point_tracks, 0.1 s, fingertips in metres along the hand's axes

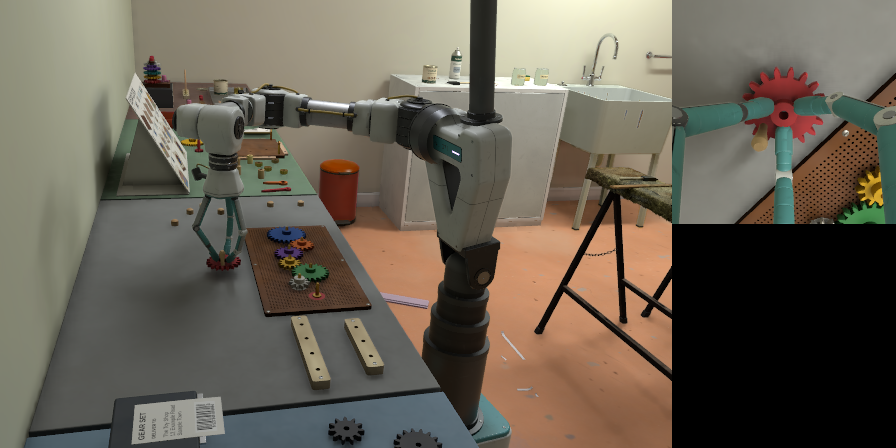R -247 69 1351, -6 93 37, 91 -10 40, 18, tips 0 -16 199, 14 8 199, -13 7 199. Base. Camera 625, 6 -93 -37
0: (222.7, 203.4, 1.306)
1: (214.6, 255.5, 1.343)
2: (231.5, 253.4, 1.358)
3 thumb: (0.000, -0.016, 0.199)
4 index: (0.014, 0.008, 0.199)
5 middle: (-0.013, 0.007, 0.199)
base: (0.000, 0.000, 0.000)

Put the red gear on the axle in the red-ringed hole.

0: (228.7, 189.4, 1.287)
1: (224.0, 242.3, 1.327)
2: (234.2, 241.0, 1.336)
3 thumb: (0.000, -0.010, 0.198)
4 index: (0.008, 0.004, 0.197)
5 middle: (-0.006, 0.002, 0.197)
